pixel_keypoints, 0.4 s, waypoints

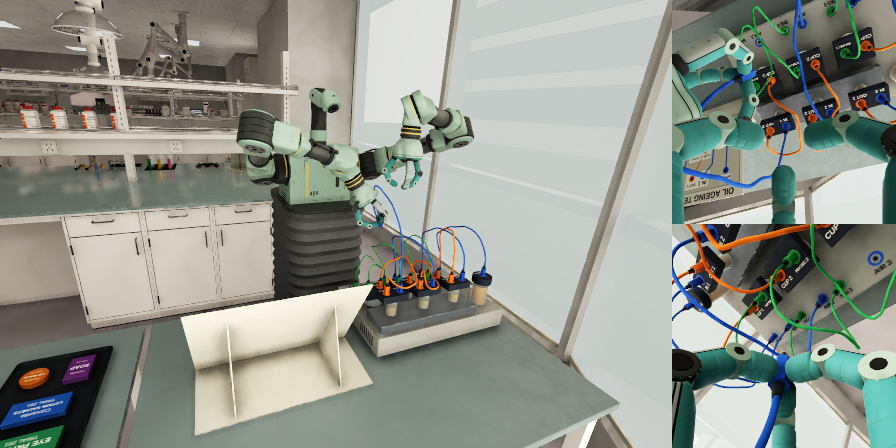R 143 0 1069, 52 80 31, -47 -3 88, 8, tips 0 -14 131, 9 5 132, -11 6 132. L 205 -112 1015, -10 95 29, 86 -7 51, 32, tips 0 24 133, 21 -12 133, -21 -12 132. Base. Camera 658, 4 -94 -33

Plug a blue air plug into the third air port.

R524453501544499504541499496t500508495i485493487m516491487 L578383508577442505566442511t500498499i497502498m503502498 B500500500
